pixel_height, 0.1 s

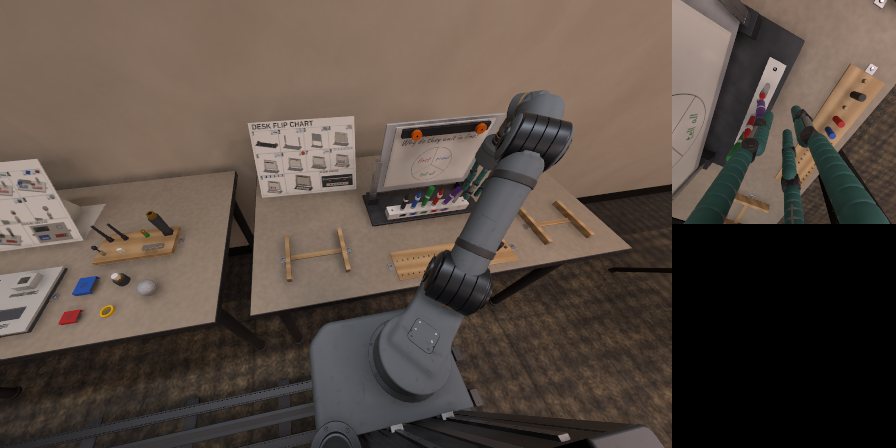R 473 571 583, 0 100 5, 98 1 -19, 34. Base. Camera 735, 0 79 61, 100 0 0

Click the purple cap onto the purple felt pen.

R475208126495486500499
